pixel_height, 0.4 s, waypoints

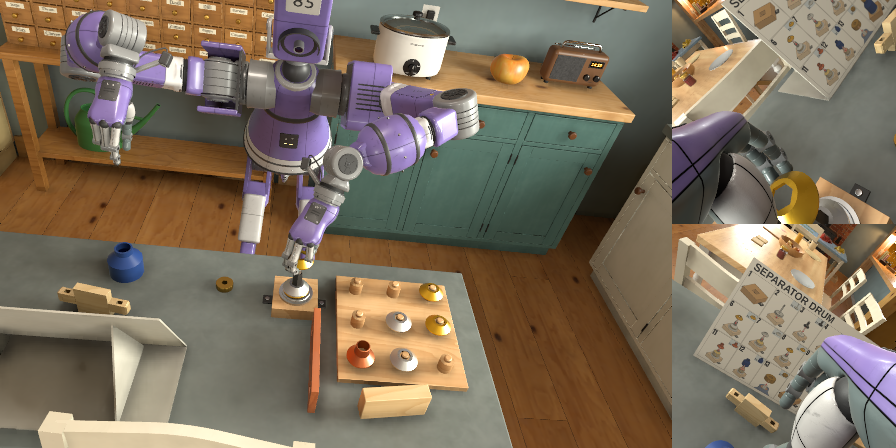R -342 582 877, 0 100 0, -5 0 -100, 23, tips 15 21 124, 16 73 125, 6 44 74, -10 40 66. L 31 749 806, 0 100 1, 46 0 89, 54, tips 15 -11 125, 24 -80 126, 6 -79 126, -10 -40 63. Base. Camera 888, 9 62 78, 99 -14 0

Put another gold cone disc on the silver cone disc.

R120151306500500500501t500500500i500500500m499500499r500500500 L297273093499500500485t500498500i500501500m500502499r500500500 B500500500
